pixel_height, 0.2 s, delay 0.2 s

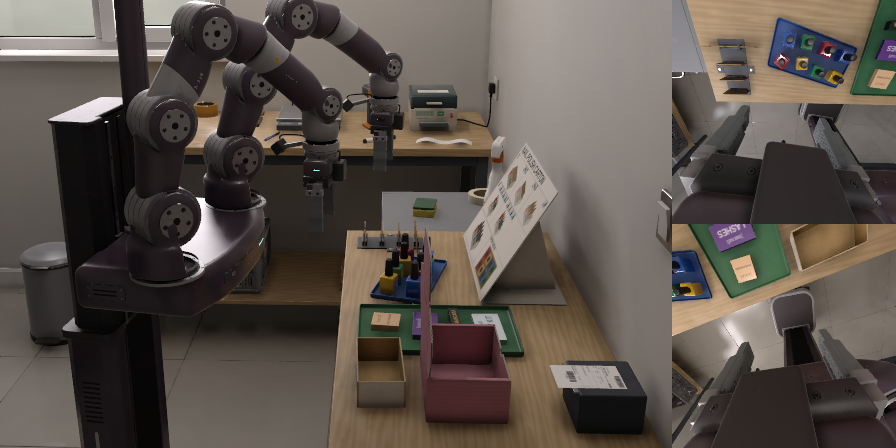R -31 549 1548, 0 100 0, -21 0 -98, 94. L 109 545 1939, 0 100 0, -21 0 -98, 94. Base. Camera 821, 0 34 94, 100 1 0

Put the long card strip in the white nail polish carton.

R321216272500500500500 L382159276500500500500 B569534500
